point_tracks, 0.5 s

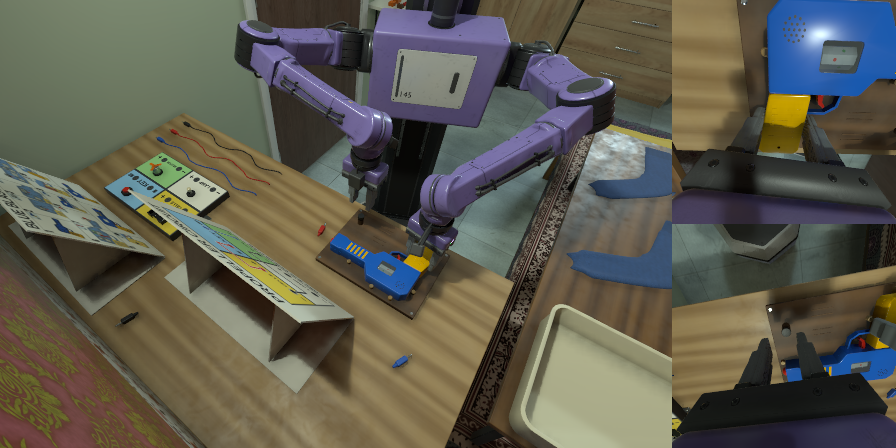R 65 -60 835, -1 63 77, 82 44 -36, 36. L 205 77 795, 0 63 78, -71 -54 44, 53. Base. Camera 707, 1 -63 -78
0: (364.6, 161.9, 0.742)
1: (351.6, 194.4, 0.845)
2: (370.7, 203.8, 0.825)
10: (432.8, 223.8, 0.702)
11: (408.7, 246.8, 0.811)
12: (434.1, 264.8, 0.779)
base: (0.000, 0.000, 0.000)

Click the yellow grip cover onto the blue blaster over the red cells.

0: (364.6, 162.2, 0.742)
1: (351.6, 194.7, 0.845)
2: (370.7, 204.1, 0.825)
10: (433.1, 223.0, 0.700)
11: (410.9, 247.5, 0.806)
12: (432.4, 262.7, 0.779)
